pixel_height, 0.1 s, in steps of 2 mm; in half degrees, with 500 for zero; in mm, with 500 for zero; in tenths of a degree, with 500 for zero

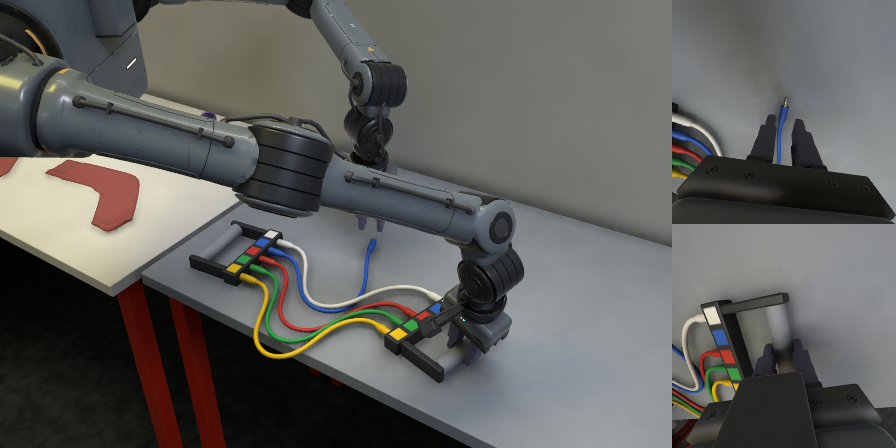R 175 766 786, -6 96 29, 62 26 -74, 27. L 42 724 1093, 2 100 7, 97 -1 -25, 25. Base. Camera 1589, -2 55 83, 100 4 0

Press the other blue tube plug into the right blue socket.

R463347411501500500473 L371221432500500500500 B500500500
